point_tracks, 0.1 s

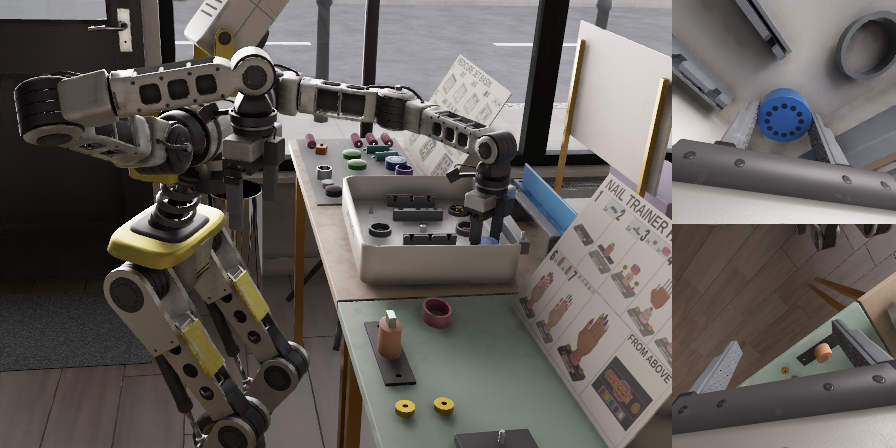R -126 -26 1190, -4 91 42, 34 -38 86, 110. L 305 41 1602, -3 91 42, 71 -27 65, 58. Base. Camera 740, 4 -91 -42
0: (252.2, 130.6, 1.140)
1: (233.6, 222.0, 1.134)
2: (270.1, 191.2, 1.246)
10: (490.4, 189.0, 1.552)
11: (494.6, 237.7, 1.627)
12: (472.1, 248.6, 1.577)
base: (0.000, 0.000, 0.000)

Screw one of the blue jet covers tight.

0: (252.0, 130.3, 1.140)
1: (233.5, 221.8, 1.133)
2: (269.9, 191.0, 1.245)
10: (490.5, 188.0, 1.551)
11: (494.2, 237.1, 1.625)
12: (472.8, 247.4, 1.577)
